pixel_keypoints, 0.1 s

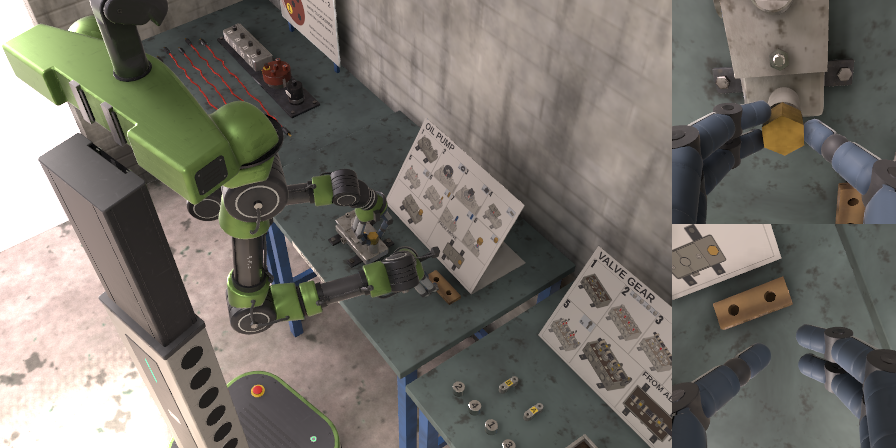R 232 147 1898, 49 40 78, 31 75 -59, 18, tips 0 -18 145, 12 17 147, -12 17 146. L 102 32 2069, 7 66 75, 92 -33 21, 22, tips 0 21 145, 12 -17 146, -12 -19 147. Base. Camera 2517, -8 -66 -75

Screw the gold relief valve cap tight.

R570559500585573501593595499i500500500m500500500 L534472500540507504531525496t500503500i500496500m500498500 B500500500
